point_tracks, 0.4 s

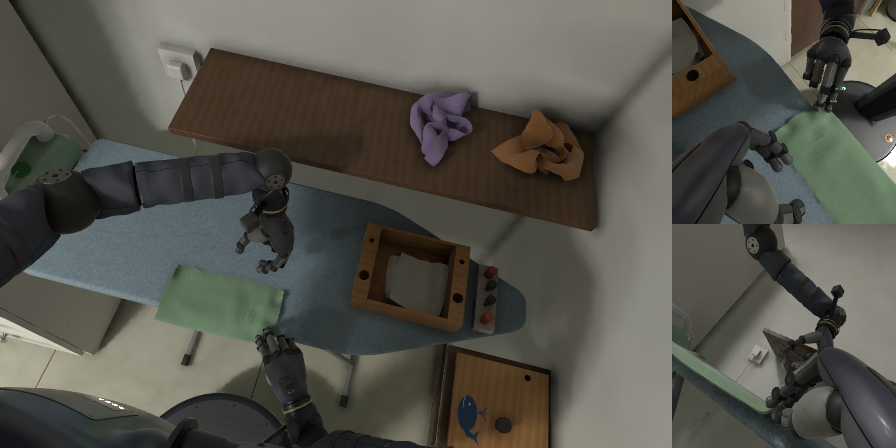R -148 234 932, -39 -54 74, -11 -78 -62, 0, tips 13 39 125, 25 46 124, 5 52 126, -9 40 59, -21 40 53. L -168 67 910, -66 44 61, -71 -61 -34, 39, tips 15 -20 124, 23 -73 125, 6 -73 125, -10 -40 66, -21 -39 59. Base. Camera 1833, 7 -47 -88
0: (281.0, 383.8, 0.843)
1: (264.3, 339.8, 0.938)
2: (262.3, 333.8, 0.925)
3: (0.013, 0.039, 0.125)
4: (0.025, 0.046, 0.124)
5: (0.005, 0.052, 0.126)
6: (-0.009, 0.040, 0.059)
7: (-0.021, 0.040, 0.053)
10: (287.2, 230.8, 0.837)
11: (239.9, 247.7, 0.900)
12: (262.6, 264.7, 0.920)
13: (0.015, -0.020, 0.124)
14: (0.023, -0.073, 0.125)
15: (0.006, -0.073, 0.125)
16: (-0.010, -0.040, 0.066)
17: (-0.021, -0.039, 0.059)
base: (0.000, 0.000, 0.000)

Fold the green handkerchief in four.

0: (279.0, 382.9, 0.830)
1: (262.3, 335.7, 0.922)
2: (260.5, 329.9, 0.909)
3: (0.018, 0.068, 0.112)
4: (0.020, 0.036, 0.119)
5: (0.005, 0.036, 0.118)
6: (-0.010, 0.042, 0.056)
7: (-0.021, 0.042, 0.051)
10: (287.2, 230.7, 0.837)
11: (239.9, 247.6, 0.900)
12: (262.6, 264.7, 0.920)
14: (0.023, -0.074, 0.125)
17: (-0.021, -0.039, 0.060)
